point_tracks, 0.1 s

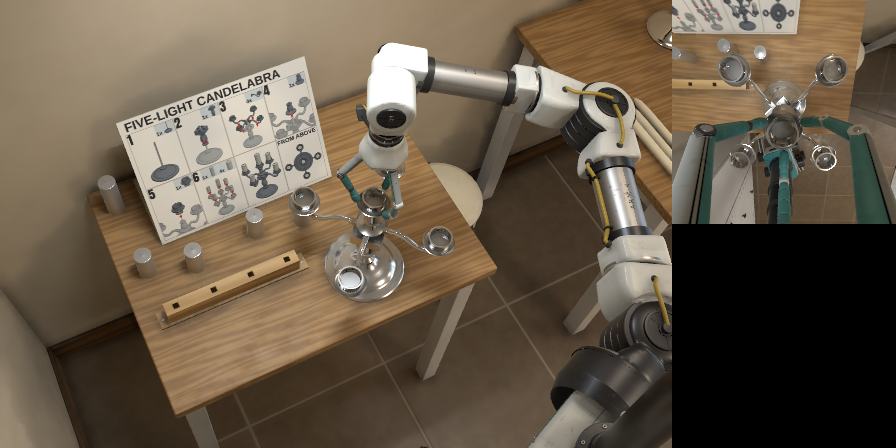R 76 -48 1494, -4 50 86, 100 6 1, 58, tips 0 -35 199, 31 17 199, -31 18 200. Base. Camera 1552, 4 -50 -86
0: (380.7, 161.5, 1.391)
1: (354.4, 196.4, 1.494)
2: (395.6, 198.7, 1.495)
3: (0.000, -0.035, 0.199)
4: (0.031, 0.017, 0.199)
5: (-0.031, 0.018, 0.200)
base: (0.000, 0.000, 0.000)

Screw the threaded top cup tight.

0: (380.5, 161.7, 1.391)
1: (357.9, 207.2, 1.483)
2: (391.6, 188.6, 1.507)
5: (-0.031, 0.019, 0.199)
